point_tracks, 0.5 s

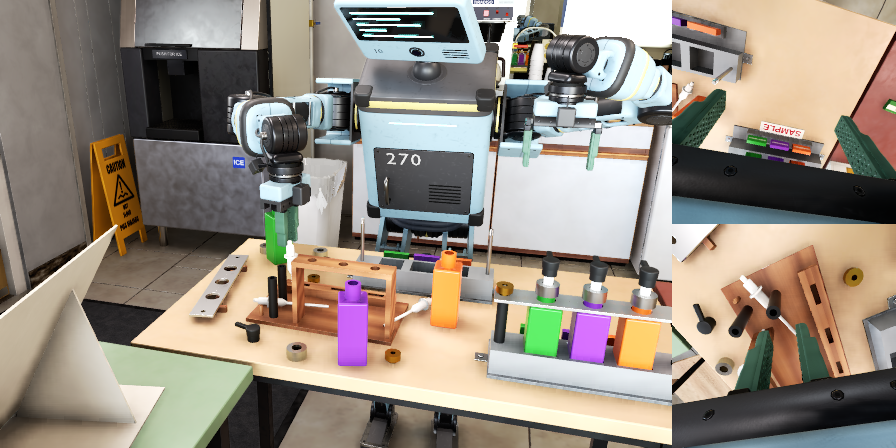R -96 27 1174, 0 94 34, 47 -30 83, 25. L 442 -124 1178, 0 94 35, 97 8 -23, 110. Base. Camera 576, 0 -94 -34
0: (284.8, 178.4, 1.133)
1: (280.5, 240.2, 1.156)
2: (292.6, 233.0, 1.193)
10: (564.7, 100.2, 1.137)
11: (591.4, 162.9, 1.164)
12: (522.7, 159.0, 1.193)
base: (0.000, 0.000, 0.000)

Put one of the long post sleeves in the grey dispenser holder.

0: (278.4, 185.2, 1.133)
1: (273.9, 246.9, 1.156)
2: (286.5, 239.6, 1.193)
10: (564.8, 100.1, 1.137)
11: (591.5, 162.8, 1.163)
12: (522.8, 158.9, 1.193)
